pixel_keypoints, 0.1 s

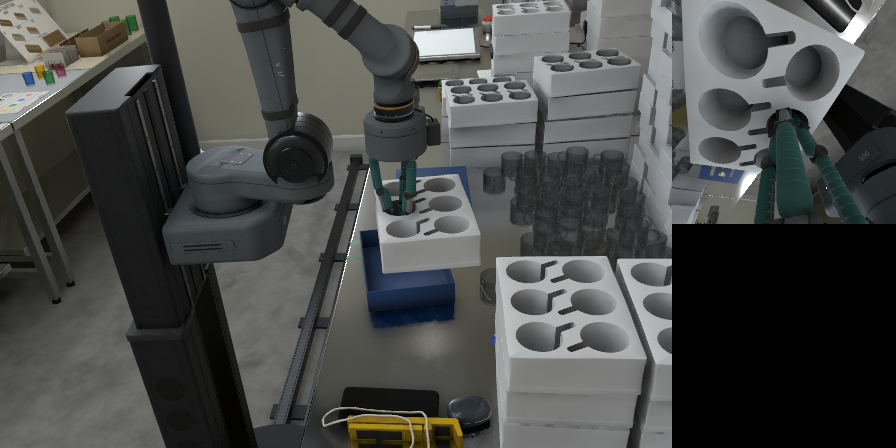R 113 -3 1136, 10 86 50, -45 49 -75, 27. Base. Camera 796, -11 -86 -50

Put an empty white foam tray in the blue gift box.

R558408505567490506556512503 B500500500
